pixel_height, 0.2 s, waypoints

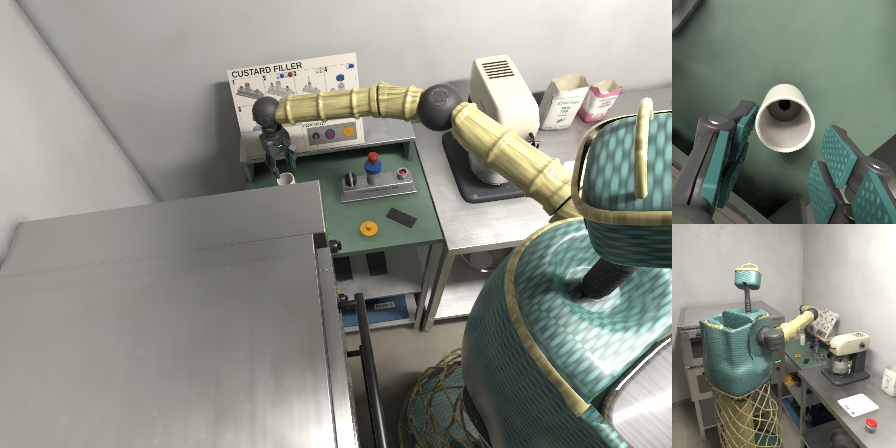R -257 1032 933, 1 100 -1, -82 0 -57, 50. Base. Camera 1213, -6 83 56, 100 8 0

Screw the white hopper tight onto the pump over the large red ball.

R281166176501500501500 B500500500
